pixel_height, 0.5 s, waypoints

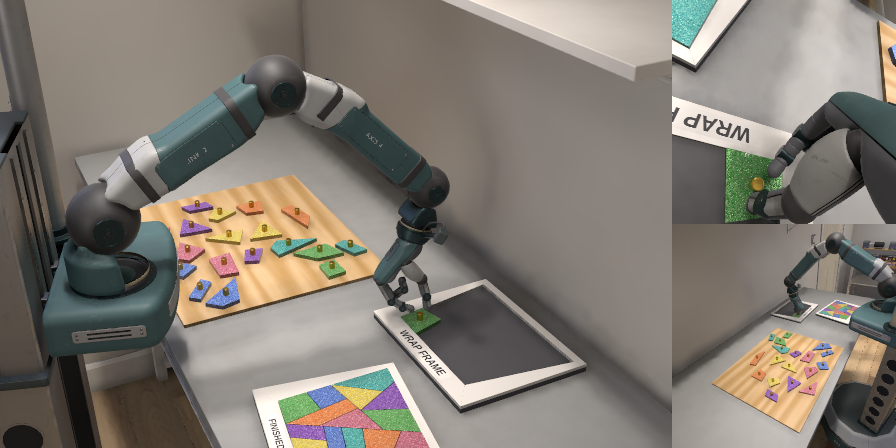R 96 947 1461, 33 94 -10, -94 32 -6, 13, tips 18 14 125, 19 43 118, 5 40 64. Base. Camera 985, -2 46 89, 100 4 0

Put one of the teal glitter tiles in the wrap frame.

R342266052501454500499t500500500i500500500m500500500 B500500500
